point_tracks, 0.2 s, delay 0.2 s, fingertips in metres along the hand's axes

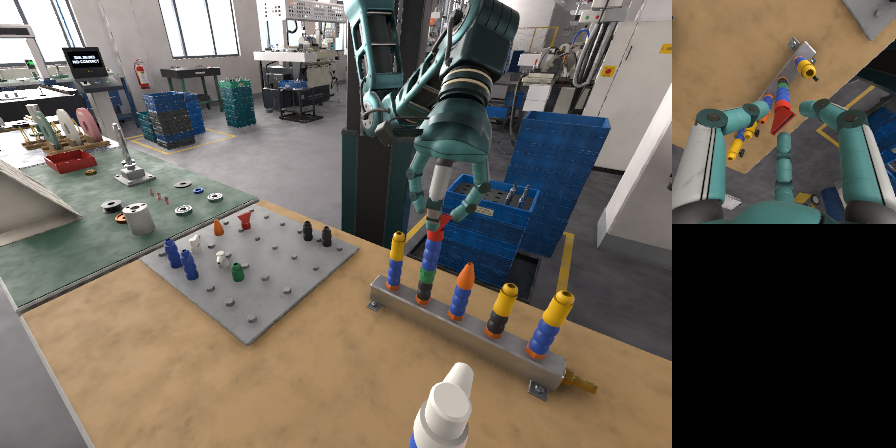R 153 -17 454, 0 85 53, 46 -47 75, 42, tips 0 -29 152, 25 14 153, -25 15 153. Base. Camera 438, -1 -85 -52
0: (453.7, 131.3, 0.390)
1: (432.3, 221.0, 0.430)
2: (440.4, 202.8, 0.477)
3 thumb: (0.000, -0.029, 0.152)
4 index: (0.025, 0.014, 0.153)
5 middle: (-0.025, 0.015, 0.153)
base: (0.000, 0.000, 0.000)

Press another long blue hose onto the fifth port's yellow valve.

0: (411.1, 94.1, 0.415)
1: (393.1, 181.9, 0.456)
2: (407.8, 168.9, 0.500)
5 middle: (-0.026, 0.015, 0.152)
